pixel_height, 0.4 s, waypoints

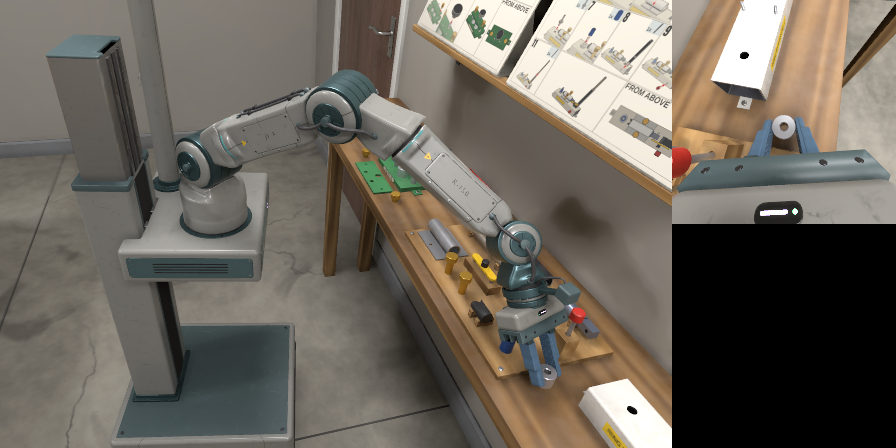R 379 639 499, 30 80 -52, -85 -1 -52, 31. Base. Camera 679, 3 58 81, 100 -6 0

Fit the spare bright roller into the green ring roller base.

R547336099500493500489
